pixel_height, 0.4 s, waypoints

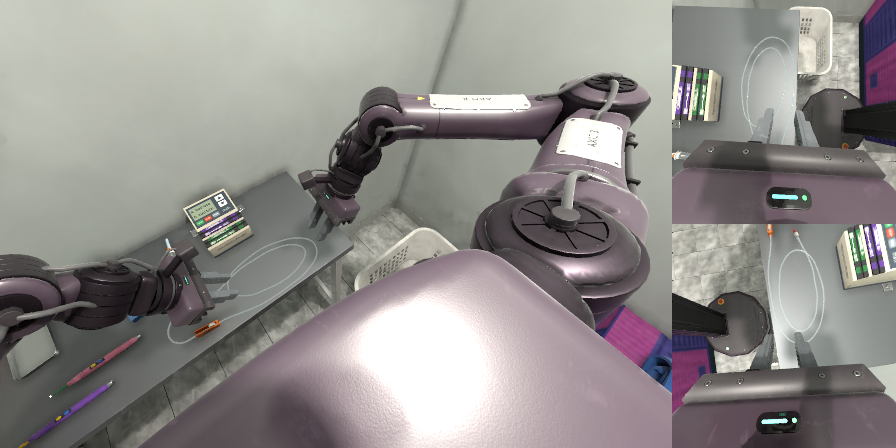R -44 500 307, -41 88 -25, -55 -2 84, 30. L -220 501 172, 39 85 35, 59 6 -80, 30. Base. Camera 647, 0 84 54, 100 0 0

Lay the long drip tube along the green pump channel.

R304247112502479493500 L228297112488505507500
